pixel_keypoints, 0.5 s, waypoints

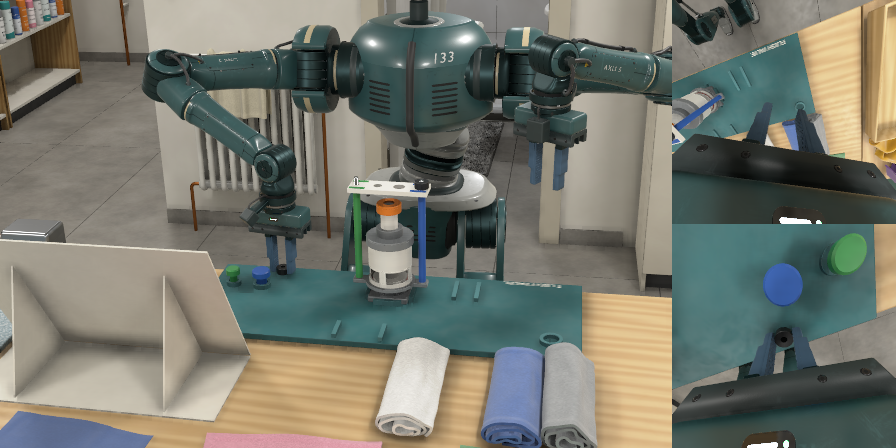R -102 79 1963, 4 91 40, -92 -12 37, 25. L 351 -75 1702, 4 91 40, 72 26 -65, 34. Base. Camera 886, -4 -92 -40

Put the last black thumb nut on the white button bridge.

R446368458455461462444461456 L712330500 B500500500
